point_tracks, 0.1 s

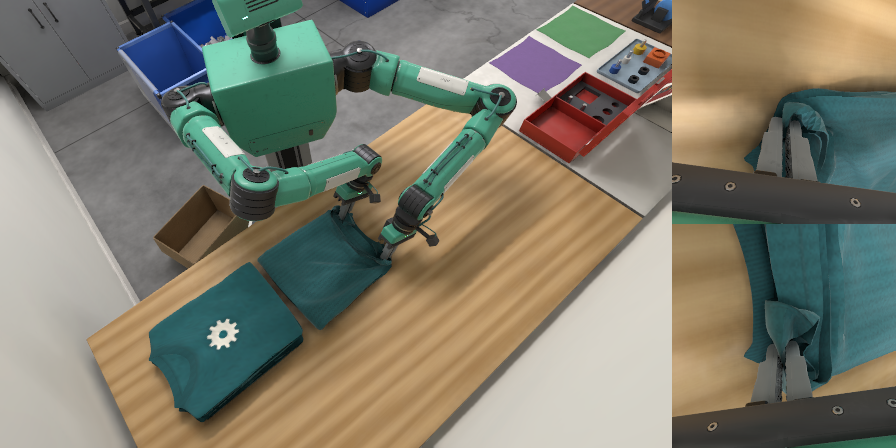R 25 -30 1253, -28 71 64, -72 28 -63, 5. L 148 92 1170, -29 71 64, -72 28 -63, 5. Base. Camera 1900, -7 -51 -86
0: (354.9, 183.8, 1.176)
1: (345.7, 212.3, 1.261)
2: (340.0, 214.5, 1.245)
10: (401.5, 225.5, 1.092)
11: (382.6, 255.7, 1.162)
12: (388.0, 252.9, 1.177)
base: (0.000, 0.000, 0.000)

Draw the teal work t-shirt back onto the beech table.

0: (357.0, 183.4, 1.181)
1: (348.0, 211.8, 1.266)
2: (342.1, 214.1, 1.250)
10: (403.9, 224.7, 1.097)
11: (384.9, 254.8, 1.167)
12: (390.6, 251.9, 1.183)
